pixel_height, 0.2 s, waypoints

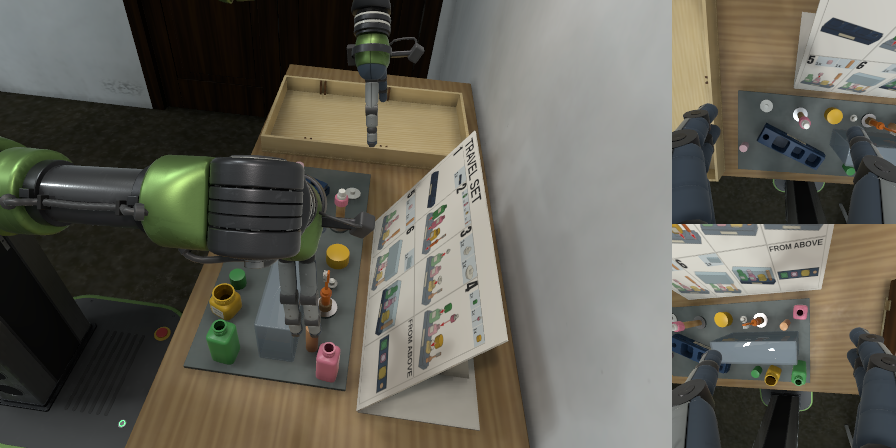R -8 456 354, 16 98 13, -9 15 -98, 126, tips 0 -75 146, 12 74 147, -12 74 147. L 94 457 728, 14 99 -2, -12 0 -99, 126, tips 0 75 145, 12 -74 147, -12 -74 147. Base. Camera 713, 3 72 70, 100 -5 0

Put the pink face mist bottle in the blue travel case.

R310272257500500500500 L373113257500500500500 B533528499
